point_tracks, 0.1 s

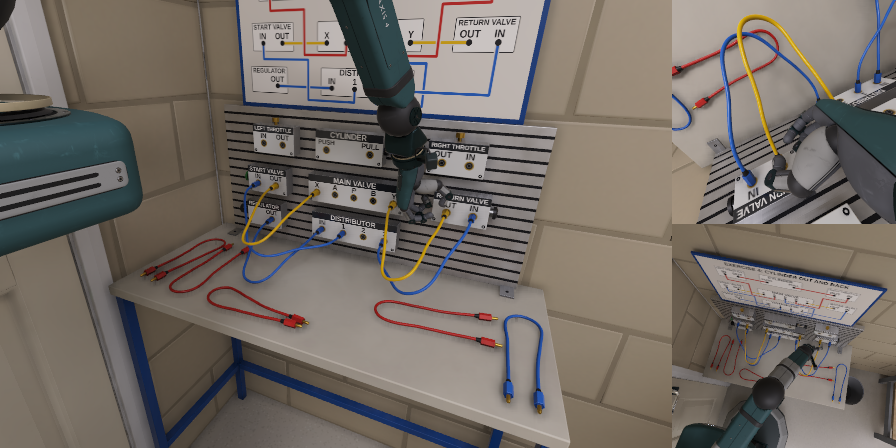R 218 -27 758, 83 40 38, -56 61 56, 12, tips 18 28 106, 18 66 107, 6 44 75. Camera 466, 2 -92 -39
0: (394.9, 184.7, 0.712)
1: (444.4, 205.1, 0.749)
2: (433.3, 214.9, 0.767)
3: (0.018, 0.028, 0.106)
4: (0.018, 0.066, 0.107)
5: (0.006, 0.044, 0.075)

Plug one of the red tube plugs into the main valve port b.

0: (392.4, 181.7, 0.695)
1: (443.2, 203.0, 0.731)
2: (432.0, 213.1, 0.749)
3: (0.018, 0.027, 0.106)
4: (0.018, 0.066, 0.108)
5: (0.006, 0.044, 0.074)
